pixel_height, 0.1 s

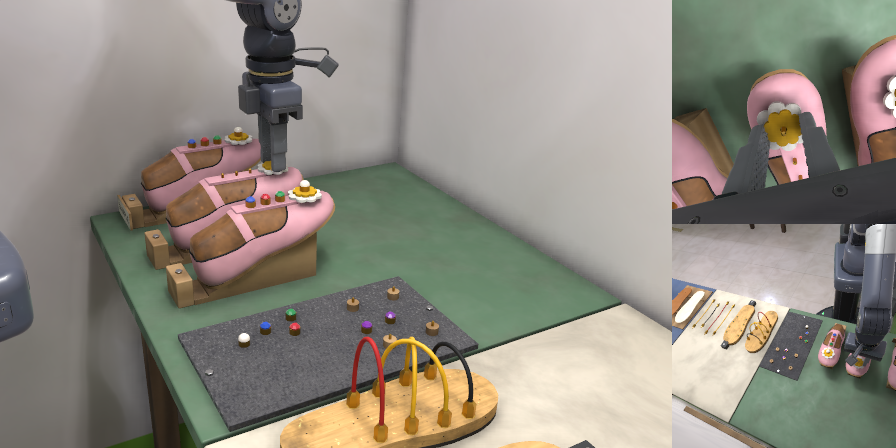R -85 375 980, 1 100 0, 48 0 -88, 29. Camera 508, 1 44 90, 100 -2 0

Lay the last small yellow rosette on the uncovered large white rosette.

R272157133500500500494
